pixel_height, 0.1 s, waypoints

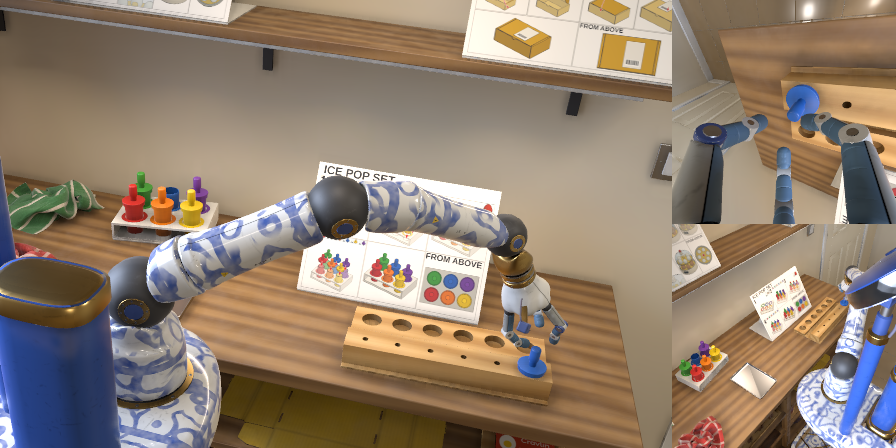R 451 816 1110, 45 89 11, -66 25 71, 44, tips 0 -30 146, 26 15 146, -26 15 146. Base. Camera 957, 4 48 88, 100 -8 0

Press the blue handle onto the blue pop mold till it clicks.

R533351095500499500487t500507500i493496500m505497500 B500500500
